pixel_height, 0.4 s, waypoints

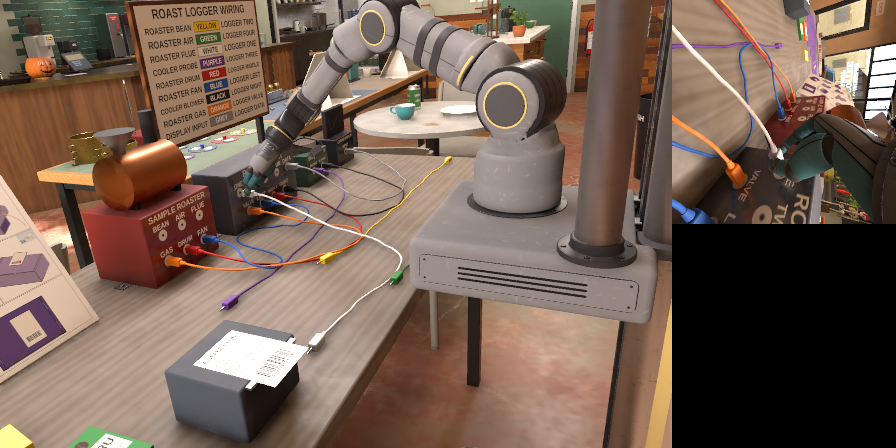R -216 351 1100, -50 83 24, -44 0 -90, 2, tips 14 29 104, 13 51 105, 5 38 53. Base. Camera 448, -3 37 93, 100 8 0

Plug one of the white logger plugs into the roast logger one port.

R248190097500500500498t501523490i504477489m500499501 B500500500
